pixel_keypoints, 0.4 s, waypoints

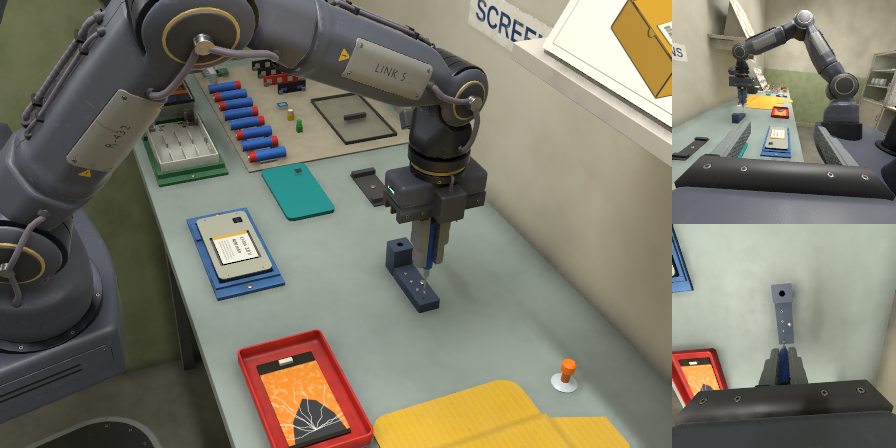R 114 37 911, -1 82 58, 93 -20 30, 12. L -242 -219 1134, 37 54 -76, -93 20 -31, 94. Base. Camera 640, 1 -82 -58

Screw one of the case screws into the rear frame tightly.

R599417498584544500598539496 L328244500 B500500500
